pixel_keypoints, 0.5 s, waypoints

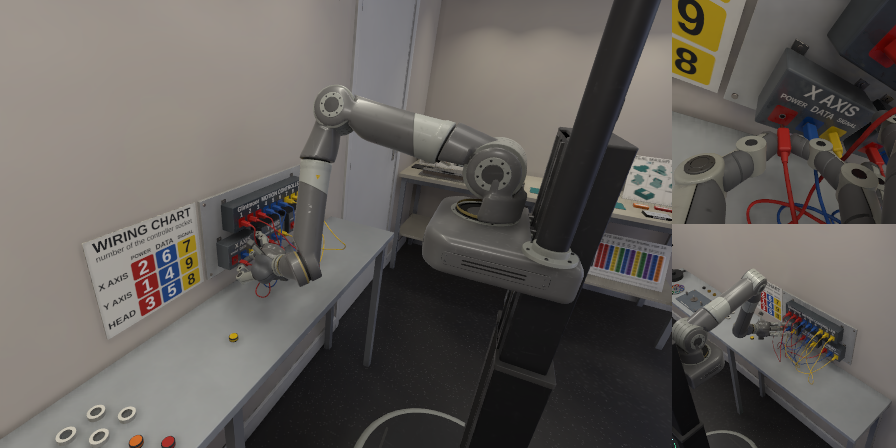R -277 121 1096, -70 5 71, 48 -70 53, 6, tips 0 -16 175, 30 95 176, 0 13 177, -30 96 176. Base. Camera 1523, 6 -91 -41

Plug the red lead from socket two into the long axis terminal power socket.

R430561503407560506410553501t500529485i500500500m500457473r500500500
